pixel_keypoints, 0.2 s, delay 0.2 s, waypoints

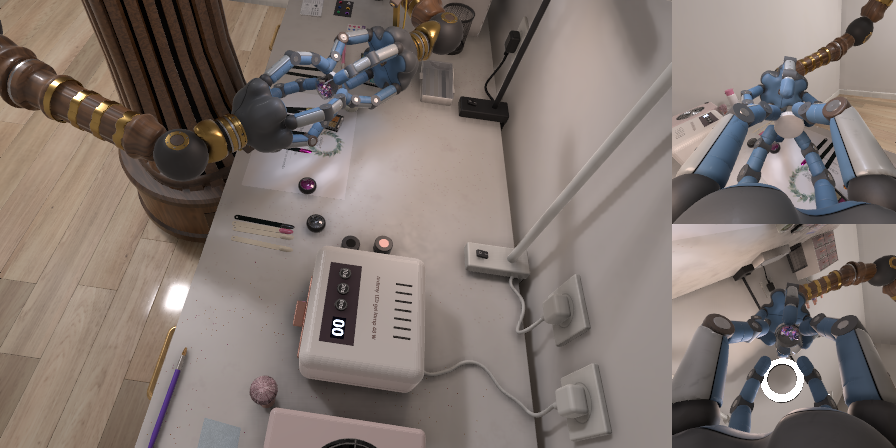R -21 -244 781, 79 -48 38, -15 -76 -64, 66, tips 0 -43 179, 43 0 179, 0 43 179, -43 0 179. L 4 -263 794, -79 49 -38, -48 -87 -12, 34, tips 0 29 180, 21 1 180, 1 -25 180, -37 -1 180. Camera 1442, 7 -54 -84

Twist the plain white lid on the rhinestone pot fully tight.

R432337500490322489484276511t500515500i486500500m500486500r514500500 L549256501496274502506303499t499485493i488503494m498511495r521505491
